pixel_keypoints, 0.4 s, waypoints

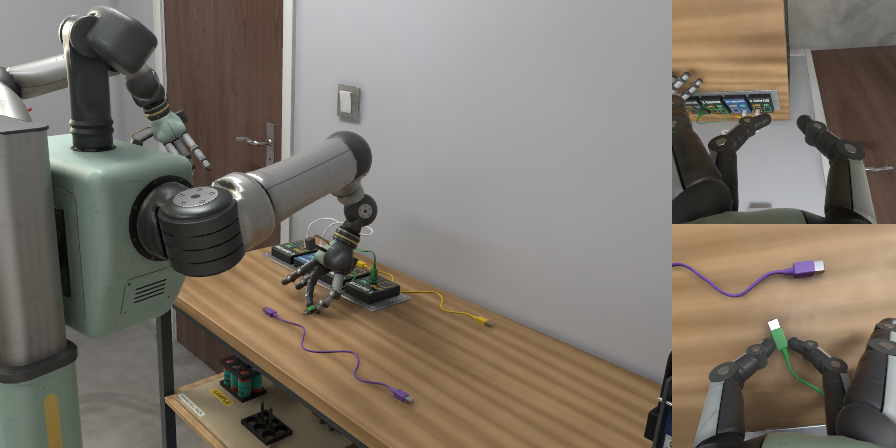R -48 177 1504, -44 89 -3, -60 -27 76, 13, tips 0 -19 146, 23 100 131, 0 12 147, -23 102 129. L -373 -144 1674, 34 80 50, -52 -28 81, 29, tips 0 24 145, 23 -103 129, 0 -23 147, -23 -103 129. Base. Camera 1427, 4 -95 -30

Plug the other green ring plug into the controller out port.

R501544500480618504475613497t500539475i500492506m500451458r500492507 L329350500348410502356417498t500499500i500500500m500501500r500499500 B500500500
